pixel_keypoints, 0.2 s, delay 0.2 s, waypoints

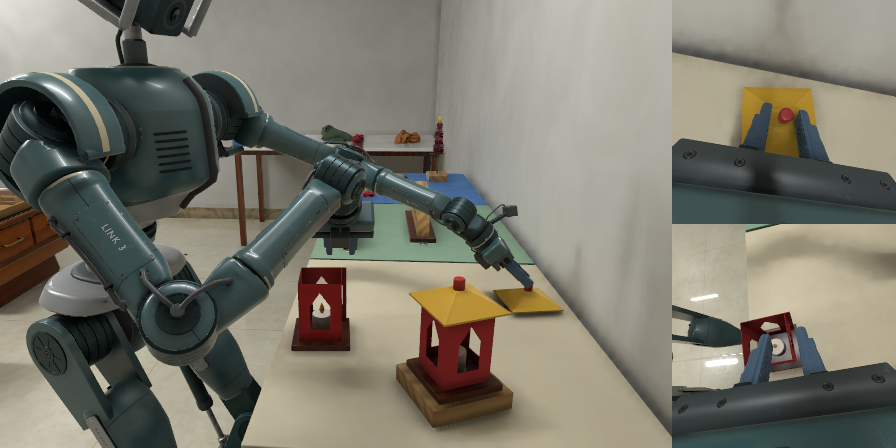R 9 43 901, 1 52 85, 100 0 -1, 30. L 421 121 1095, 73 68 9, -15 28 -95, 30. Base. Camera 510, -1 -95 -30

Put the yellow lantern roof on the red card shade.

R503480500490533500517533500 L651531502691592501686578501 B500500500
